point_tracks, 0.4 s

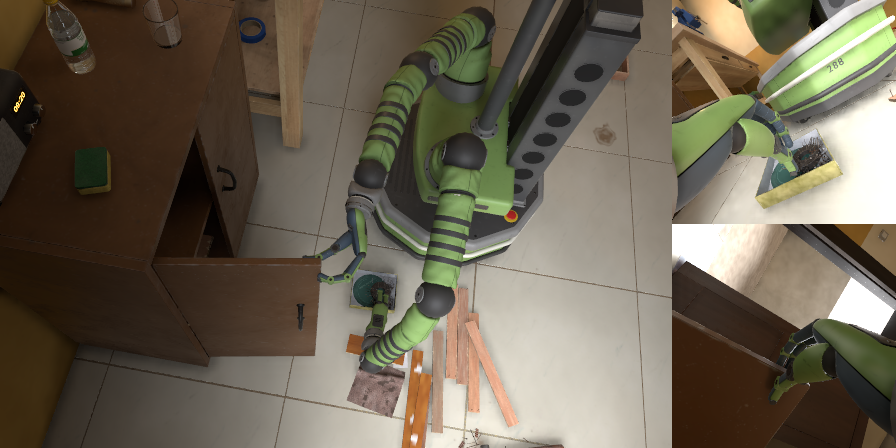R -43 92 1273, -82 52 -25, 57 75 -33, 37, tips 15 15 146, 23 67 144, 6 68 143. L 150 281 2020, 4 -17 98, -13 98 17, 22, tips 15 -22 147, 23 -60 144, 6 -60 144. Camera 2010, 5 -44 -90
0: (359.8, 236.6, 1.304)
1: (307.7, 255.3, 1.283)
2: (322.5, 275.7, 1.264)
3: (0.015, 0.015, 0.146)
4: (0.023, 0.067, 0.144)
5: (0.006, 0.068, 0.143)
10: (380.0, 316.2, 1.902)
11: (377.8, 310.6, 2.024)
12: (379.6, 298.9, 2.017)
13: (0.015, -0.022, 0.147)
14: (0.023, -0.060, 0.144)
15: (0.006, -0.060, 0.144)

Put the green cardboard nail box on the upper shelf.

0: (359.8, 236.5, 1.303)
1: (308.1, 256.0, 1.281)
2: (321.9, 274.9, 1.264)
3: (0.014, 0.014, 0.146)
4: (0.023, 0.060, 0.144)
5: (0.006, 0.061, 0.143)
10: (380.0, 316.1, 1.903)
11: (377.8, 310.6, 2.025)
12: (379.6, 298.9, 2.018)
